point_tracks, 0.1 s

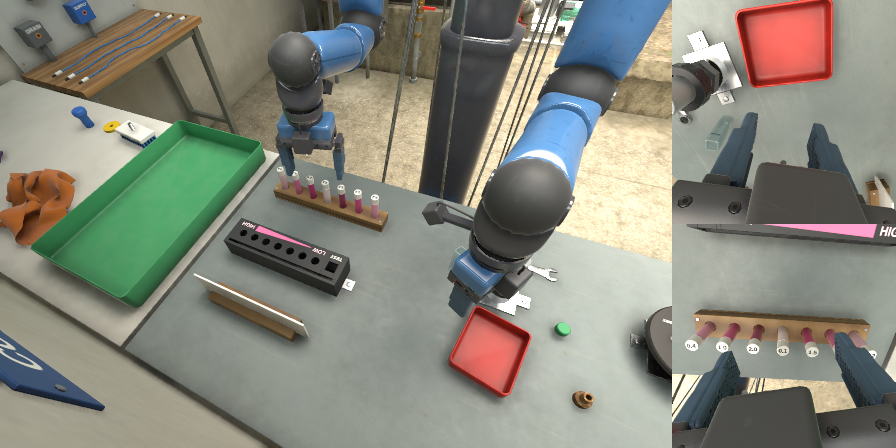R -43 -111 676, 9 60 79, -98 -11 19, 94. L 207 107 505, 9 60 79, -80 52 -30, 50. Base. Camera 624, -9 -60 -79
0: (304.5, 118.0, 0.581)
1: (341.4, 170.5, 0.666)
2: (287.4, 166.3, 0.687)
10: (494.1, 251.4, 0.410)
11: (455.3, 307.2, 0.495)
12: (486.6, 280.1, 0.516)
base: (0.000, 0.000, 0.000)

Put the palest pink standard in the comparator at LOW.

0: (306.2, 118.6, 0.588)
1: (333.3, 167.1, 0.680)
2: (297.6, 169.7, 0.685)
10: (494.2, 251.3, 0.410)
11: (455.4, 307.2, 0.495)
12: (486.6, 280.1, 0.516)
